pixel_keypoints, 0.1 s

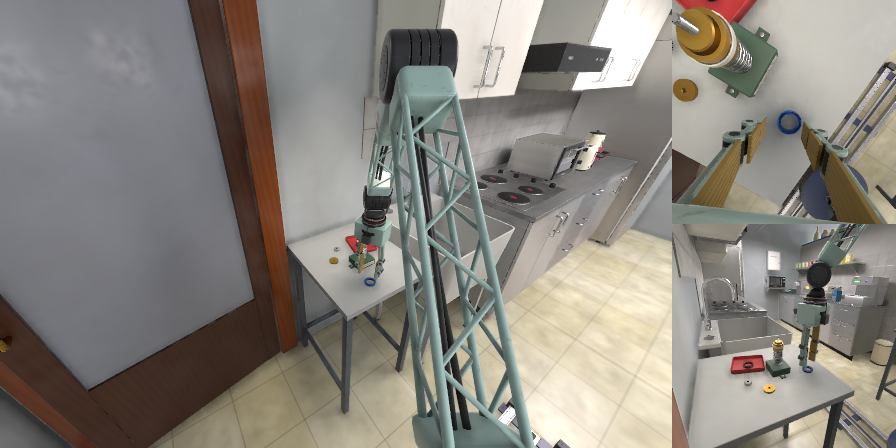R 138 195 1081, -1 86 52, 84 29 -47, 63. Camera 780, 0 -86 -51

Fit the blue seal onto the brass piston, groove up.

R536538506525567505542578505
